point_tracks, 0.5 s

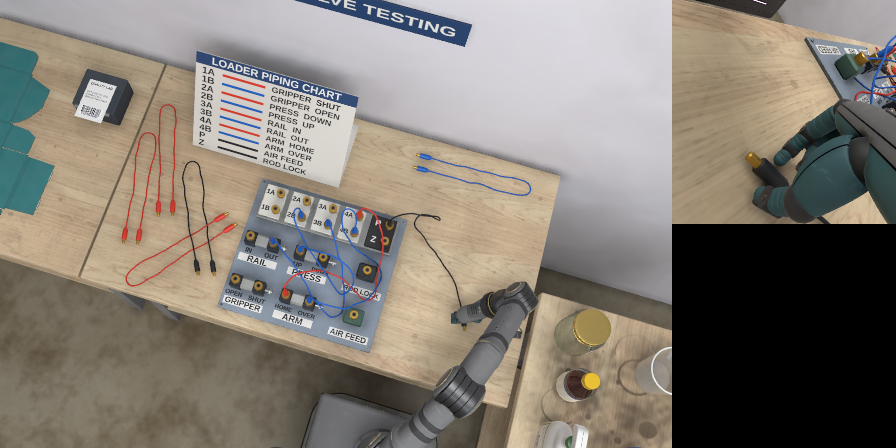R 327 248 1970, -1 28 96, -100 9 -4, 13, tips 12 21 104, 13 57 105, 6 37 62. Base. Camera 1957, 2 -29 -96
0: (470.8, 311.6, 1.855)
1: (468.6, 319.0, 1.971)
2: (455.9, 320.2, 1.969)
3: (0.012, 0.021, 0.104)
4: (0.013, 0.057, 0.105)
5: (0.006, 0.037, 0.062)
base: (0.000, 0.000, 0.000)

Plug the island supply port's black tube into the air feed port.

0: (470.8, 311.7, 1.856)
1: (466.6, 319.3, 1.972)
2: (458.0, 320.1, 1.971)
3: (0.013, 0.030, 0.104)
4: (0.013, 0.051, 0.105)
5: (0.005, 0.036, 0.062)
